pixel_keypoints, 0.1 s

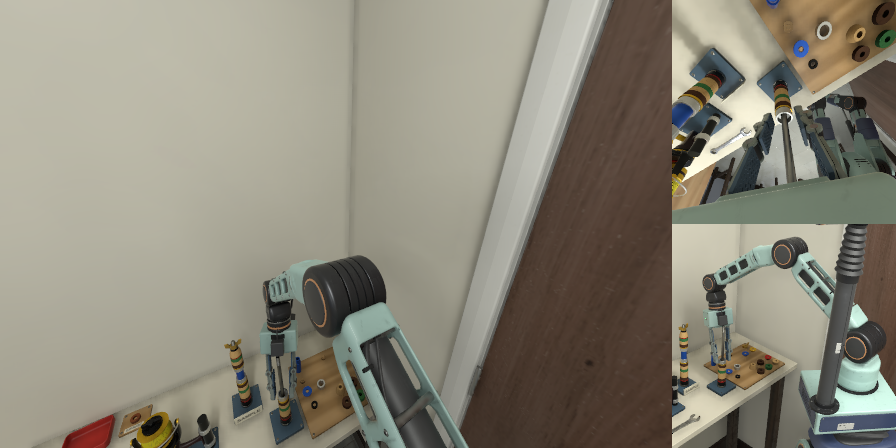R -150 460 627, 3 100 7, 99 -4 10, 38. Base. Camera 799, 0 -93 -38

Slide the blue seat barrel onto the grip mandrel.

R445668538438728543456726541 B500500500
